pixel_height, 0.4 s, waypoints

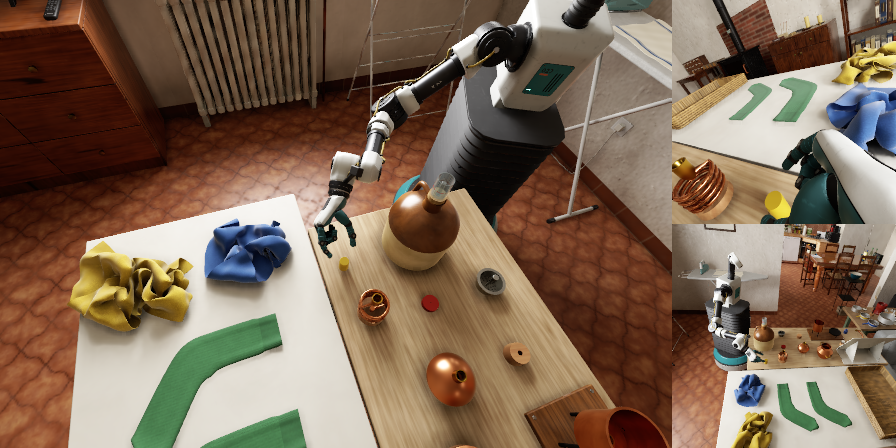R 47 724 377, 40 55 -73, -88 0 -48, 36, tips 15 11 124, 15 82 125, 6 43 74, -10 40 66, -21 39 59. Base. Camera 794, 4 85 53, 100 -5 0

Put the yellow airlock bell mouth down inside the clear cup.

R341253055499499501492t500505500i500495500m500500500r500499500l500500500 B500500500
